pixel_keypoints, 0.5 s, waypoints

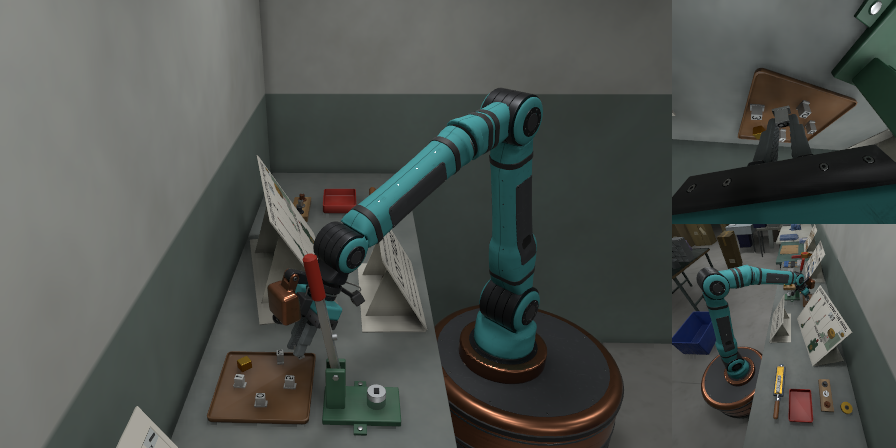R -79 248 1129, -39 90 17, 55 38 -74, 16. Base. Camera 795, -1 -89 -45

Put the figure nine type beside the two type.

R490534508466609505475619512 B500500500
